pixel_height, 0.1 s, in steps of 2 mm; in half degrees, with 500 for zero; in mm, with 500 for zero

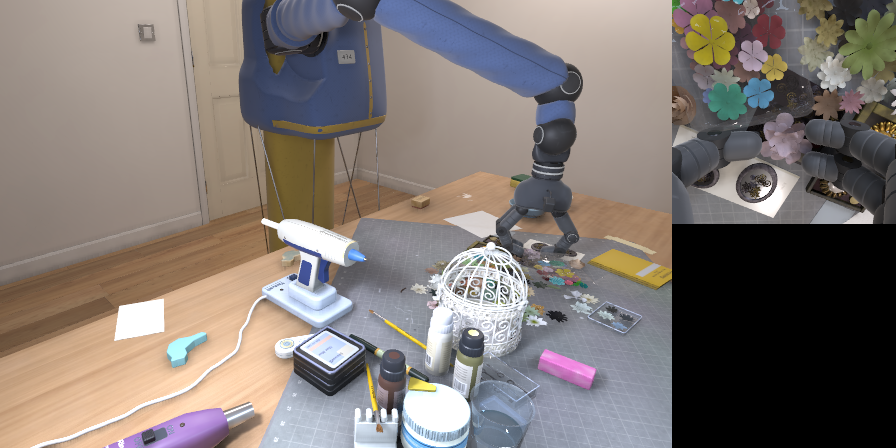R 436 448 904, -1 100 0, -95 0 31, 34, tips 0 -30 158, 15 26 159, -15 27 159. Camera 1205, 0 39 92, 100 -1 0

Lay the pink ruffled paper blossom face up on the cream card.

R530253378500500500496t500503500i500498500m500498500
